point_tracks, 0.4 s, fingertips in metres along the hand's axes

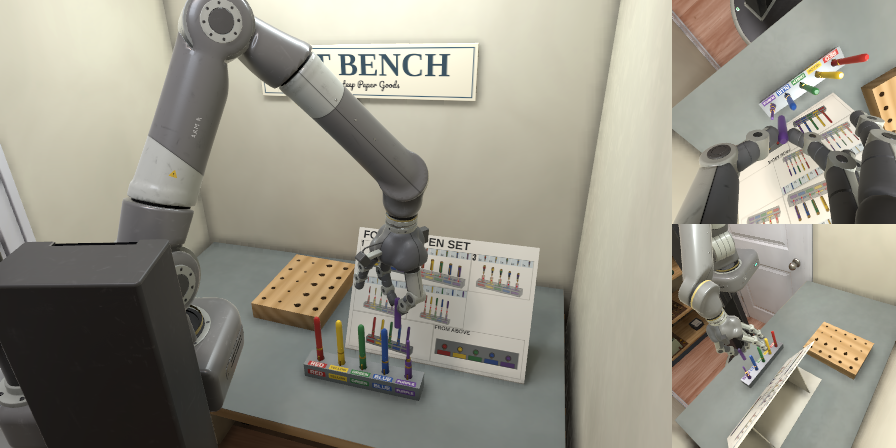R 126 155 1083, 2 86 51, -53 -42 74, 9, tips 0 -19 175, 30 95 176, 0 14 177, -30 94 176. Base. Camera 875, -6 -89 -45
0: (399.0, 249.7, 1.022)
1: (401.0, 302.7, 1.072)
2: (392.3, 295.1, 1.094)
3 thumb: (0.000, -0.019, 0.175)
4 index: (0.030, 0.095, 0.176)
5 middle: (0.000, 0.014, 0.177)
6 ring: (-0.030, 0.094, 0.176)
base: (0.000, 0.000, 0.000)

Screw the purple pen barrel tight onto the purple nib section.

0: (409.2, 255.4, 1.019)
1: (409.8, 306.9, 1.073)
2: (403.6, 301.8, 1.088)
3 thumb: (0.000, -0.011, 0.172)
5 middle: (0.000, 0.000, 0.171)
